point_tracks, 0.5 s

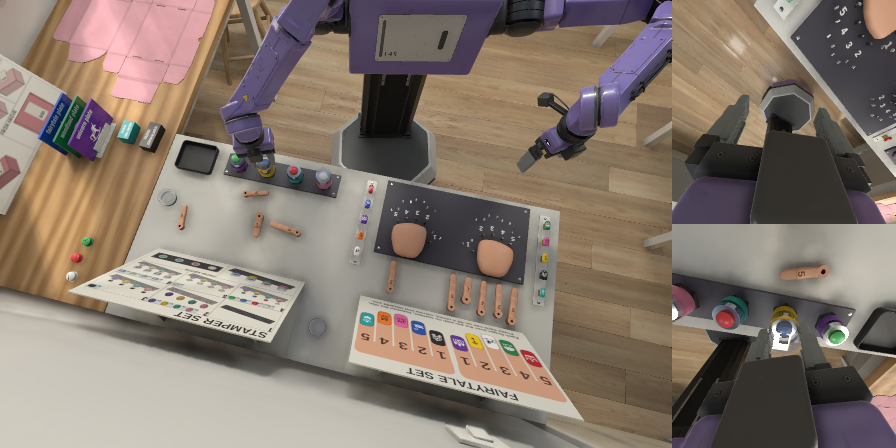R -201 -174 1001, 3 28 96, -99 15 -1, 42. L 501 -160 890, 3 29 96, -93 37 -9, 94. Base. Camera 984, -3 -29 -96
0: (250.6, 137.2, 0.886)
1: (272.9, 157.7, 1.002)
2: (250.3, 161.0, 1.001)
10: (569.9, 130.9, 0.775)
11: (520.2, 165.4, 0.885)
12: (561.3, 148.9, 0.895)
base: (0.000, 0.000, 0.000)

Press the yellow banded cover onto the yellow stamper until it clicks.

0: (251.9, 139.4, 0.897)
1: (271.8, 163.0, 1.010)
2: (253.5, 159.7, 1.014)
10: (569.9, 130.8, 0.775)
11: (520.2, 165.2, 0.885)
12: (561.4, 148.8, 0.895)
